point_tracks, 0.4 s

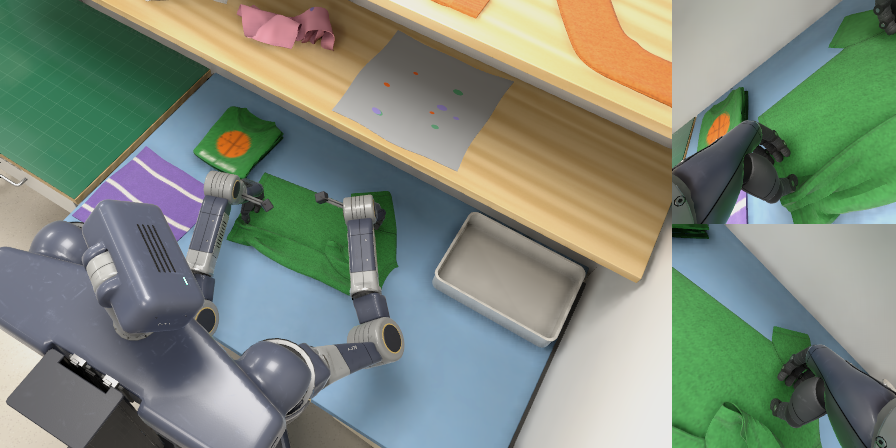R 57 15 1618, -12 63 77, 38 -69 62, 27, tips 15 26 124, 21 68 125, 4 68 126, -13 68 122, -27 70 110. L -223 -28 1629, -11 63 77, -38 69 -61, 27, tips 15 -26 124, 21 -68 125, 4 -68 126, -13 -68 122, -28 -70 110. Base. Camera 2224, 6 -51 -86
0: (363.9, 198.8, 1.525)
1: (353.7, 235.3, 1.603)
2: (360.0, 222.7, 1.633)
3: (0.015, 0.026, 0.124)
4: (0.021, 0.068, 0.125)
5: (0.004, 0.068, 0.126)
6: (-0.013, 0.068, 0.122)
7: (-0.027, 0.070, 0.110)
10: (250.4, 181.6, 1.537)
11: (246.0, 218.6, 1.615)
12: (254.3, 206.5, 1.644)
13: (0.015, -0.026, 0.124)
14: (0.021, -0.068, 0.125)
15: (0.004, -0.068, 0.126)
16: (-0.013, -0.068, 0.122)
17: (-0.028, -0.070, 0.110)
base: (0.000, 0.000, 0.000)

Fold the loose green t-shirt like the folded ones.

0: (365.4, 193.0, 1.524)
1: (356.1, 228.3, 1.607)
2: (362.6, 215.2, 1.634)
4: (0.021, 0.069, 0.125)
6: (-0.012, 0.068, 0.122)
10: (252.8, 175.5, 1.535)
11: (249.3, 211.2, 1.618)
12: (257.5, 198.6, 1.645)
13: (0.015, -0.025, 0.124)
14: (0.021, -0.069, 0.125)
16: (-0.013, -0.069, 0.122)
